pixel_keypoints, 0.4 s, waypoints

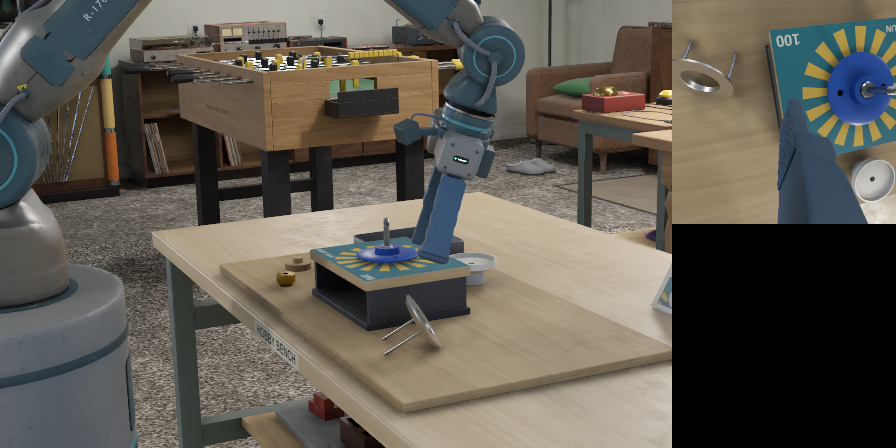R 114 18 1414, -28 90 32, 4 -32 95, 90. Camera 460, -4 -97 -22

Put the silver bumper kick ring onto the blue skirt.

R657486473600625470598577472
